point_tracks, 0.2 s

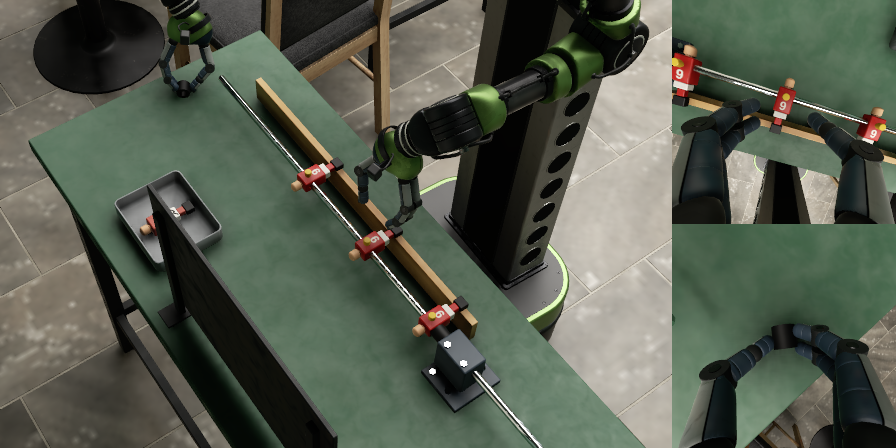R -311 -289 2037, -16 90 40, -98 -10 -15, 20, tips 0 -19 145, 12 18 146, -12 20 146. L 75 -28 1689, -24 74 63, -73 -56 38, 52, tips 0 35 146, 12 -34 147, -12 -34 147. Base. Camera 1530, 1 -57 -82
0: (189.2, 25.0, 1.990)
1: (193.2, 83.6, 2.041)
2: (173.5, 81.2, 2.034)
3: (0.000, -0.019, 0.145)
4: (0.012, 0.018, 0.146)
5: (-0.012, 0.020, 0.146)
10: (398.5, 151.0, 1.614)
11: (363.1, 194.8, 1.703)
12: (395.0, 218.2, 1.675)
13: (0.000, 0.035, 0.146)
14: (0.012, -0.034, 0.147)
15: (-0.012, -0.034, 0.147)
base: (0.000, 0.000, 0.000)

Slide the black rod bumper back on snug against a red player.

0: (188.5, 17.1, 1.973)
1: (189.0, 76.1, 2.022)
2: (176.4, 74.5, 2.018)
3: (0.000, -0.011, 0.142)
4: (0.012, 0.012, 0.144)
5: (-0.012, 0.014, 0.145)
10: (398.4, 151.0, 1.614)
11: (363.0, 194.7, 1.703)
12: (395.1, 218.3, 1.675)
13: (0.000, 0.036, 0.146)
